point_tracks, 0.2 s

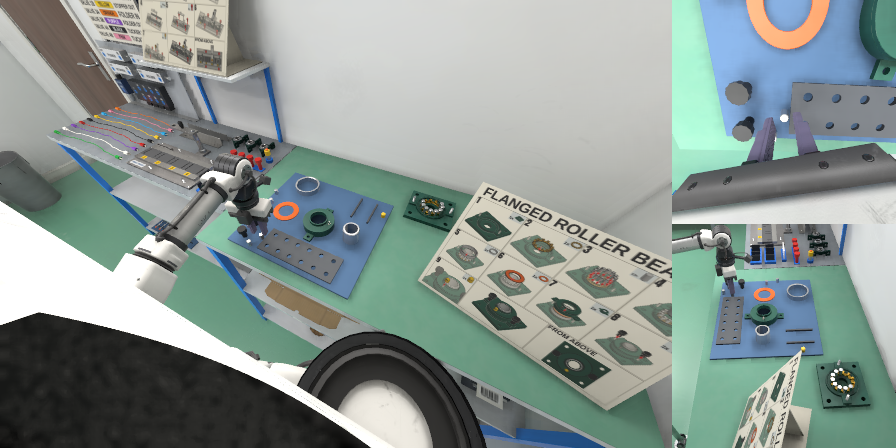R -236 19 687, 0 64 77, 98 16 -13, 26. Base. Head 26 50. Camera 1438, 0 -64 -77
0: (246.3, 201.0, 0.595)
1: (251.2, 227.9, 0.690)
2: (265.1, 230.2, 0.684)
base: (0.000, 0.000, 0.000)
head: (0.451, 0.871)

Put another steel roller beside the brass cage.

0: (248.3, 205.5, 0.607)
1: (252.9, 231.3, 0.702)
2: (266.6, 233.7, 0.696)
head: (0.449, 0.871)
